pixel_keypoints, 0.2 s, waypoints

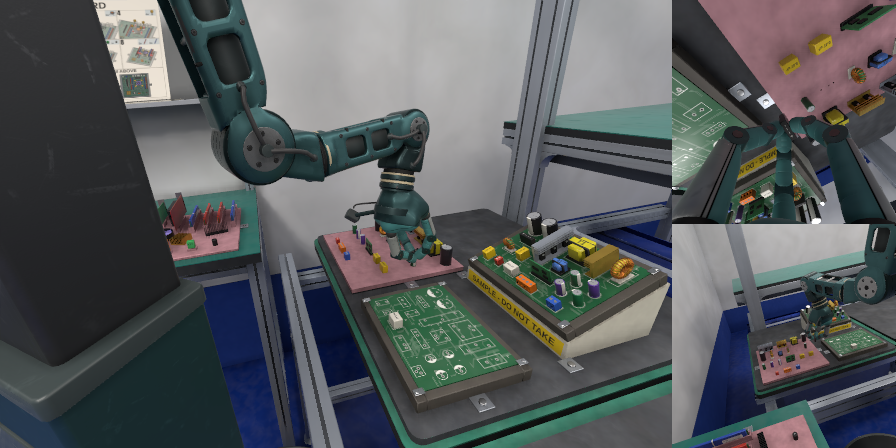R 157 59 633, 36 75 56, 62 -64 45, 5, tips 0 -8 152, 14 8 153, -7 4 152. Base. Camera 334, -6 -91 -40

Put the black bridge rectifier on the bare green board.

R567476469579557462580547467t500507496i487492493m511494494 B500500500
